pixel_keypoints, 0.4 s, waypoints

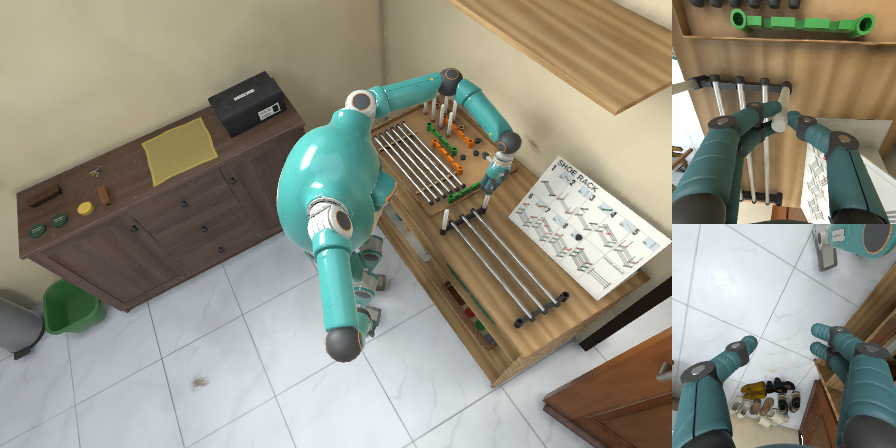R 109 427 1479, 14 51 85, 52 -77 38, 59, tips 0 -39 145, 12 37 146, -12 37 146. L 581 -131 1475, 7 57 82, 89 -40 21, 4, tips 0 11 144, 12 -11 145, -12 -10 145. Base. Camera 2115, -14 -53 -84

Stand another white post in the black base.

R525654500522683498534652501t500500500i500500500m500500500 L662415501654446500651448502t500494497i500505498m500505498 B500500500
